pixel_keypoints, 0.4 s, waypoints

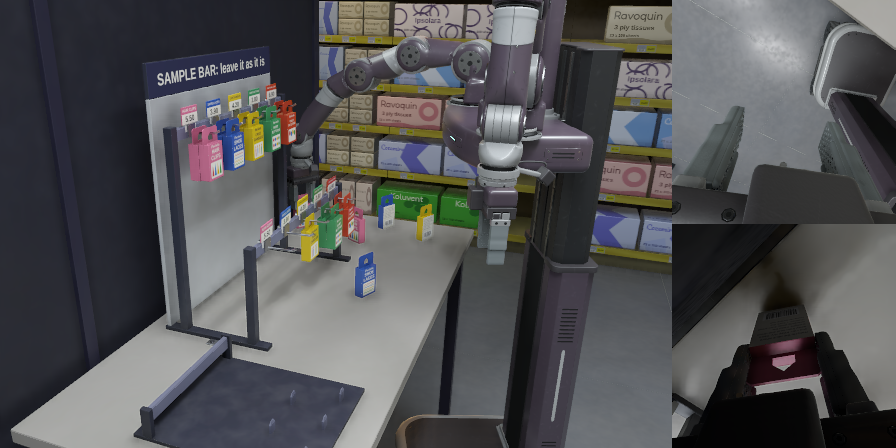R -106 -65 1911, 0 94 35, 78 -22 58, 52. L 274 45 1072, 0 94 35, 1 -35 94, 66. Base. Camera 1480, 1 -94 -35

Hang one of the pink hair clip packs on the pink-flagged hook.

R470396482462455483478448482 L659439500 B500500500
